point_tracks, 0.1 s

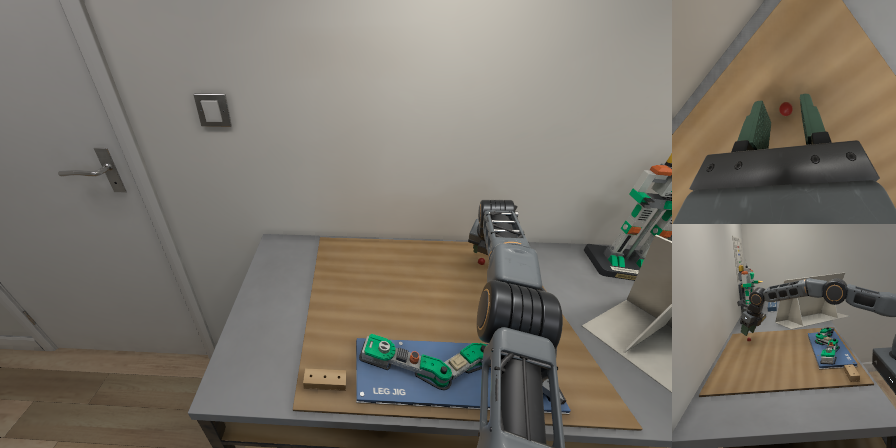R 442 74 884, 28 52 81, 80 34 -50, 39. Base. Camera 622, 0 -82 -57
0: (491.1, 227.3, 0.788)
1: (475.2, 244.4, 0.899)
2: (496.2, 252.0, 0.870)
base: (0.000, 0.000, 0.000)

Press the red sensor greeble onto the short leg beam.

0: (490.5, 229.0, 0.791)
1: (474.7, 245.8, 0.902)
2: (495.7, 253.4, 0.873)
